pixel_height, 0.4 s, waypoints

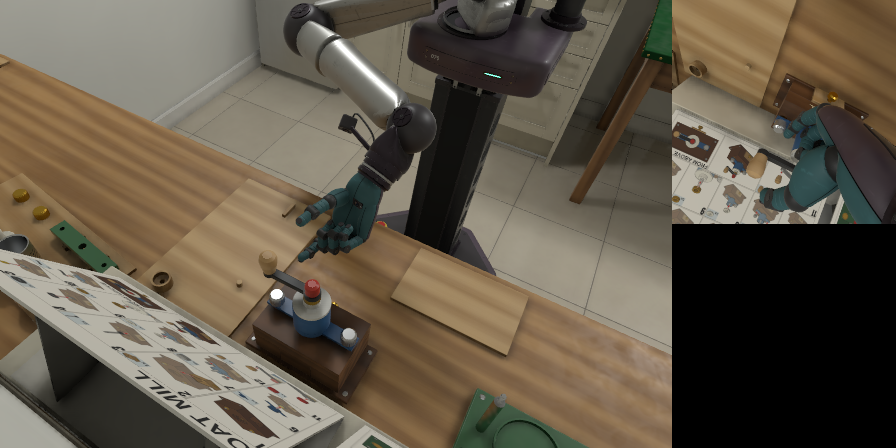R -32 545 462, -73 0 -68, 0 100 0, 46, tips 15 5 124, 15 89 125, 6 44 74, -10 41 66, -22 39 59. Base. Camera 730, 2 74 67, 100 -3 0

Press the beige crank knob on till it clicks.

R347193221500500500501t500499500i500501500m500500499r500500500l500500500 B500500500
